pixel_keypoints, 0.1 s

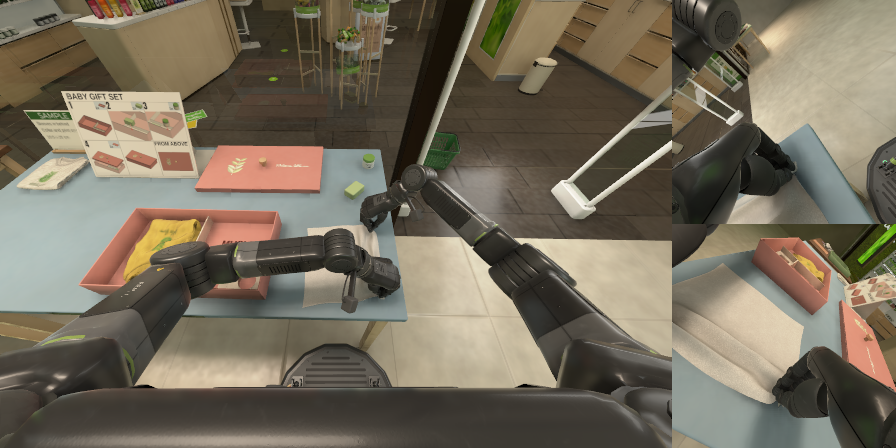R 116 12 728, 3 60 80, -100 0 4, 0, tips 14 46 123, 22 49 125, 3 48 126, -12 47 122, -27 49 109. L 118 184 601, 4 61 80, -100 1 4, 0, tips 13 -44 124, 21 -50 125, 3 -52 125, -13 -47 121, -28 -49 109. Base. Head 0 52. Camera 615, 0 -60 -80

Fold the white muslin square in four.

R535464486535501488529502488t505527486i497482491m502490495r500500500l500501500 L544569485537598487545599486t506471484i498519491m501510495r500500500l500499500 B500500500
